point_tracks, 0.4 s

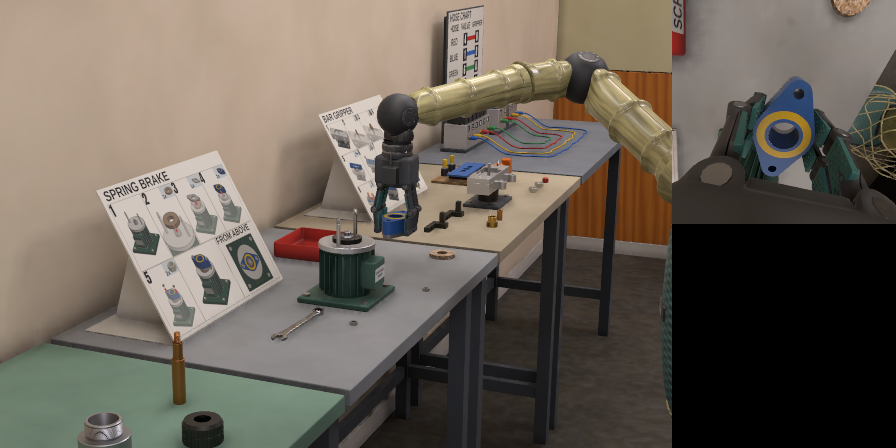R 125 0 2290, -1 97 25, 92 10 -38, 53. Camera 680, 0 -97 -25
0: (395.9, 166.9, 2.261)
1: (378.5, 221.4, 2.304)
2: (411.3, 225.0, 2.276)

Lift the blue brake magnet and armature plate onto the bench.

0: (396.0, 201.3, 2.280)
1: (380.8, 254.9, 2.322)
2: (409.0, 258.4, 2.298)
